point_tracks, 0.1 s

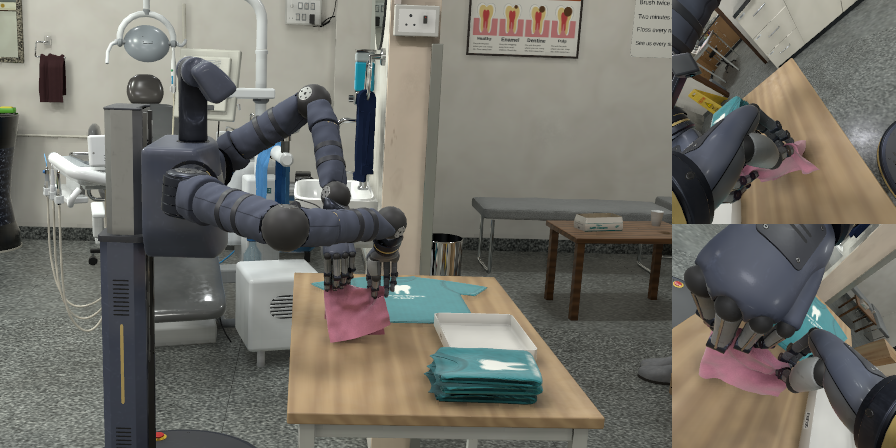R 92 165 2074, -3 98 21, -8 -21 97, 0, tips 16 43 122, 22 55 126, 5 53 125, -13 47 122, -27 49 110. L -14 144 2062, -4 98 21, -8 -21 97, 0, tips 16 -39 124, 22 -52 126, 3 -52 125, -12 -47 122, -28 -49 110. Base. Camera 705, 3 -98 -21
0: (375.4, 243.2, 2.048)
1: (374.0, 293.3, 2.064)
2: (373.0, 290.8, 2.083)
3: (0.016, 0.043, 0.122)
4: (0.022, 0.055, 0.126)
5: (0.005, 0.053, 0.125)
6: (-0.013, 0.047, 0.122)
7: (-0.027, 0.049, 0.110)
10: (330.9, 234.5, 2.037)
11: (328.7, 282.6, 2.071)
12: (329.3, 284.9, 2.052)
13: (0.016, -0.039, 0.124)
14: (0.022, -0.052, 0.126)
15: (0.003, -0.052, 0.125)
16: (-0.012, -0.047, 0.122)
17: (-0.028, -0.049, 0.110)
base: (0.000, 0.000, 0.000)

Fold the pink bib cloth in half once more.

0: (375.8, 238.3, 2.055)
1: (374.4, 288.2, 2.070)
2: (373.4, 285.9, 2.090)
3: (0.020, 0.073, 0.106)
4: (0.019, 0.034, 0.117)
5: (0.005, 0.043, 0.120)
6: (-0.013, 0.048, 0.122)
7: (-0.027, 0.050, 0.109)
10: (331.3, 229.5, 2.044)
11: (329.1, 277.5, 2.079)
12: (329.6, 279.8, 2.059)
13: (0.020, -0.074, 0.105)
14: (0.019, -0.030, 0.116)
15: (0.005, -0.043, 0.120)
